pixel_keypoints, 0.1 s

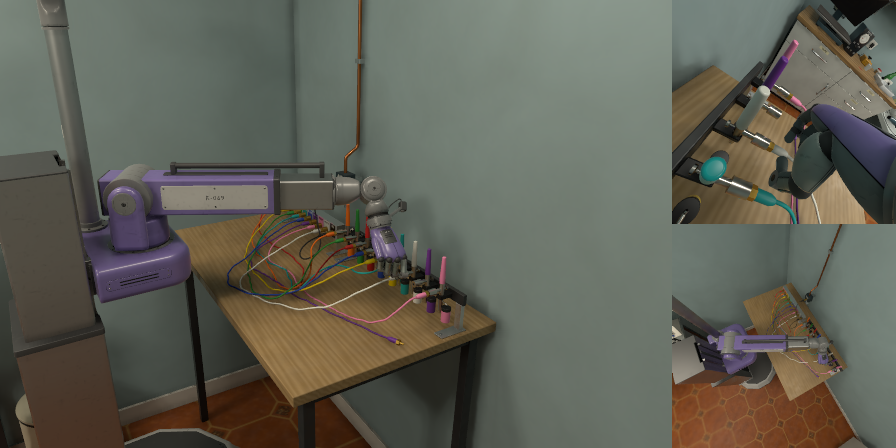R 147 138 1379, -2 88 47, 39 44 -81, 6, tips 16 29 104, 18 66 105, 7 33 77, -8 30 70, -18 31 62. Base. Camera 742, 0 -93 -36

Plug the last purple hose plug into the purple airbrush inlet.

R557510475552569475555575478t502501500i500500500m500501505r500500503l500501506 B500500500
